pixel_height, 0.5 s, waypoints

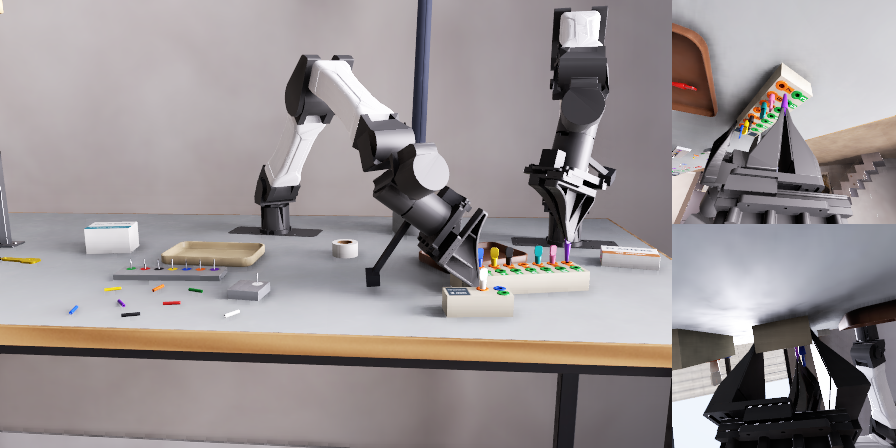R 196 284 914, 79 60 10, -12 0 99, 60. L 363 227 946, -25 95 -21, 55 -4 -84, 2. Camera 306, 0 21 98, 100 1 0

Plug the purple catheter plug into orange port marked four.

R465275022500500500490 L561215109500500500498
